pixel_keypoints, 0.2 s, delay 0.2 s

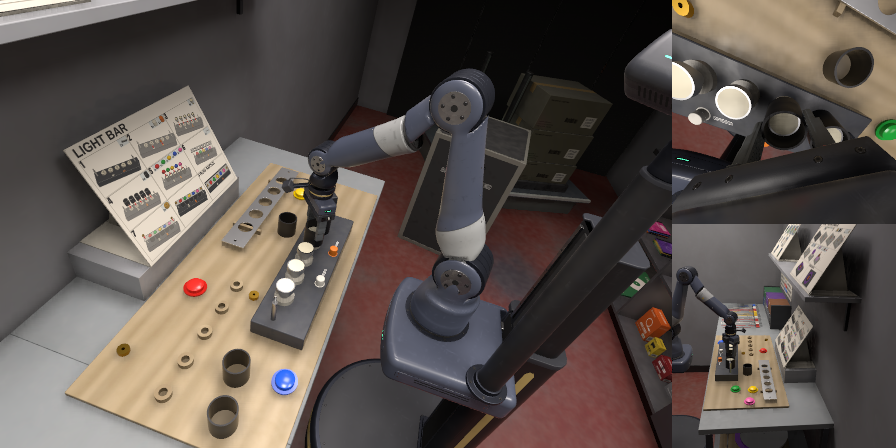R -58 13 1037, -16 76 63, -40 -64 66, 55. Base. Camera 795, 17 -76 -63

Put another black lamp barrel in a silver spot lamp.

R483459508482521512473500503 B500500500
